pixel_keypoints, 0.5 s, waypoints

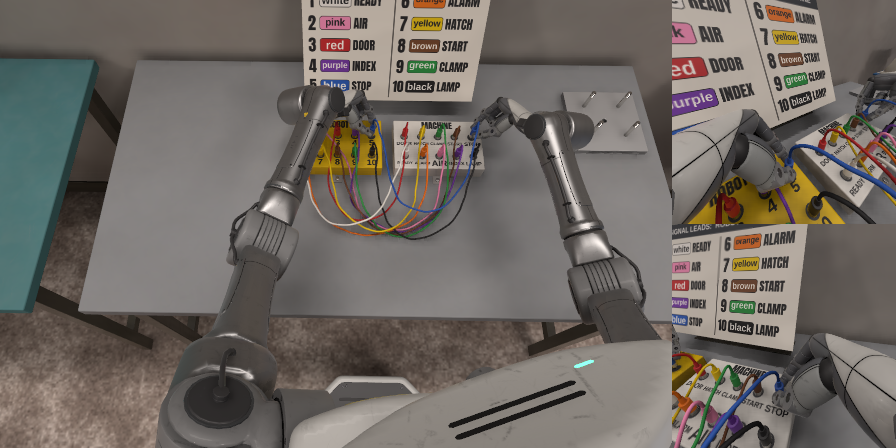R 344 -230 1153, -59 32 74, 1 -92 40, 2, tips 16 38 134, 17 62 135, 7 49 68, -11 47 60. L 85 -237 1156, 55 51 66, -34 86 -38, 2, tips 16 -37 135, 18 -61 136, 7 -49 67, -11 -47 60. Base. Camera 1040, 0 -40 -92

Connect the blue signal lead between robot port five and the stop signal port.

R680324504638364505638356502t503524491i505477491m500500500r500499500 L507306503532360504534353502t503473490i504525489m500500500r500500501 B500500500
